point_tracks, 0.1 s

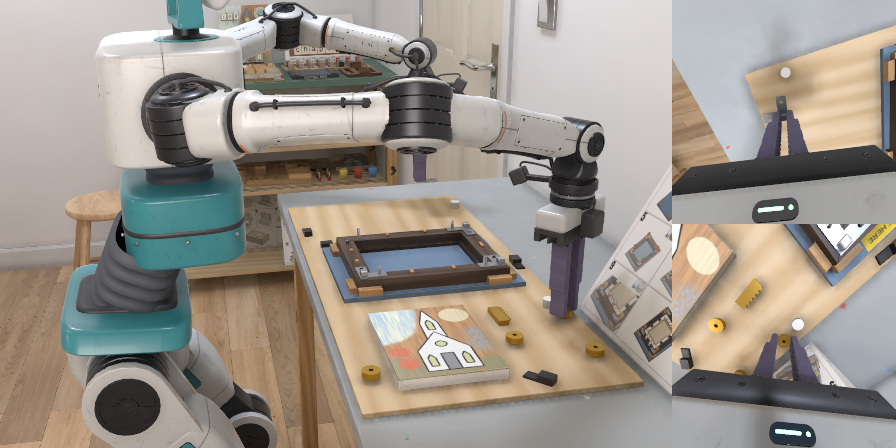R 350 124 1242, 2 94 33, 69 -26 68, 23. L 181 -108 1751, 3 94 33, 2 33 -94, 11. Base. Camera 1350, -3 -94 -33
0: (568.6, 230.2, 1.203)
1: (555.9, 308.2, 1.228)
2: (569.7, 299.2, 1.257)
10: (418.8, 118.8, 1.711)
11: (419.4, 175.4, 1.737)
12: (417.6, 171.4, 1.766)
base: (0.000, 0.000, 0.000)

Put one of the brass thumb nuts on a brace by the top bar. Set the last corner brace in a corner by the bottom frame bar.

0: (568.6, 230.6, 1.203)
1: (559.6, 306.1, 1.236)
2: (566.0, 301.9, 1.249)
10: (409.9, 118.2, 1.671)
11: (409.0, 175.4, 1.702)
12: (409.9, 172.8, 1.720)
